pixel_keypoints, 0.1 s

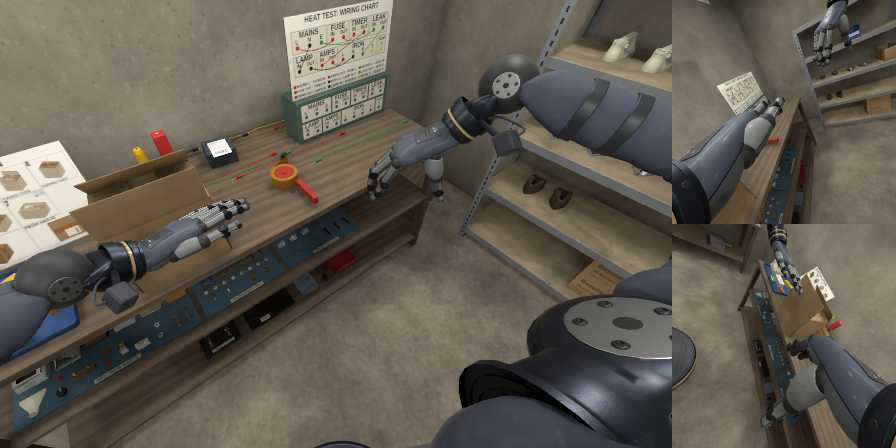R 128 -53 544, 1 67 74, -100 -6 6, 96, tips 15 -12 123, 21 106 124, 4 106 125, -12 106 122, -28 103 103. L -200 61 535, 44 43 79, -40 88 -25, 30, tips 55 -104 75, 27 -143 97, 4 -153 102, -18 -145 97, -40 -123 85. Base. Head -28 48. Camera 782, 0 -67 -74

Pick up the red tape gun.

R581368507600457505537452505t500500500i500499500m500500500l500501499 L330508506383565506396532504t500500500i500500500m500500500r500500500l500500500 B536500494
